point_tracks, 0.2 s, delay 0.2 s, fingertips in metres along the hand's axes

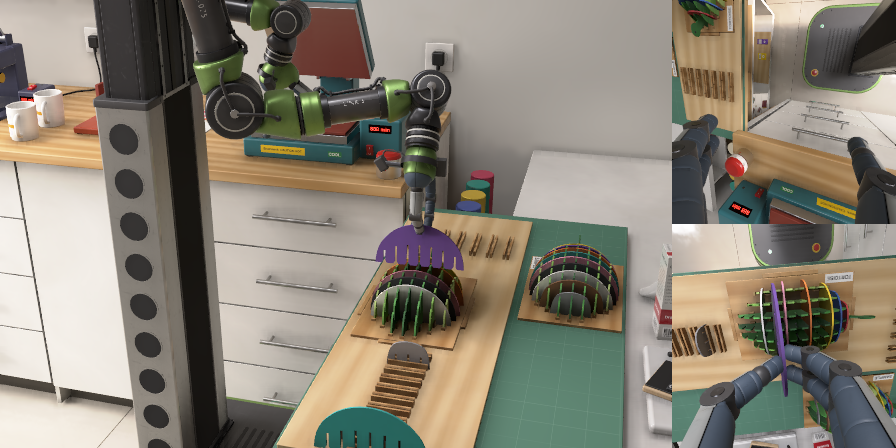R 154 2 1637, 4 90 44, 28 -43 86, 0, tips 0 -7 144, 12 7 146, -12 7 146. L -91 -222 2006, 31 90 30, -90 19 38, 126, tips 0 75 145, 12 -74 147, -12 -74 147. Base. Camera 859, -2 -92 -40
0: (419.6, 163.0, 1.584)
1: (418.3, 226.4, 1.628)
2: (420.5, 221.6, 1.645)
3 thumb: (0.000, -0.007, 0.144)
4 index: (0.012, 0.007, 0.146)
5 middle: (-0.012, 0.007, 0.146)
10: (276.7, 72.5, 1.970)
11: (265.8, 131.0, 2.034)
12: (323.9, 116.1, 1.978)
13 thumb: (0.000, 0.075, 0.145)
14 index: (0.012, -0.074, 0.147)
15 middle: (-0.012, -0.074, 0.147)
base: (0.000, 0.000, 0.000)

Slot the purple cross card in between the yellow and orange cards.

0: (422.1, 153.8, 1.649)
1: (421.0, 214.1, 1.697)
2: (423.2, 209.3, 1.714)
3 thumb: (0.000, 0.008, 0.136)
4 index: (0.012, -0.008, 0.139)
5 middle: (-0.012, -0.006, 0.140)
10: (276.7, 72.5, 1.970)
11: (265.9, 131.0, 2.034)
12: (323.9, 116.1, 1.978)
